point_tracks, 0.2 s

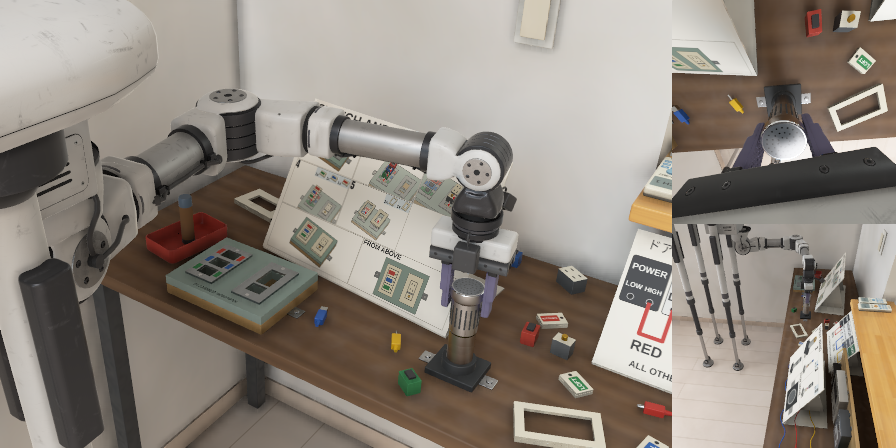R 189 113 1092, -1 87 49, 90 22 -36, 49. Base. Camera 1459, 2 -87 -49
0: (474.2, 229.4, 1.033)
1: (442.8, 294.9, 1.104)
2: (488.7, 307.2, 1.079)
base: (0.000, 0.000, 0.000)

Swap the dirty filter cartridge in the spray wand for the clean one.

0: (475.7, 229.2, 1.033)
1: (451.8, 291.0, 1.113)
2: (480.4, 310.7, 1.072)
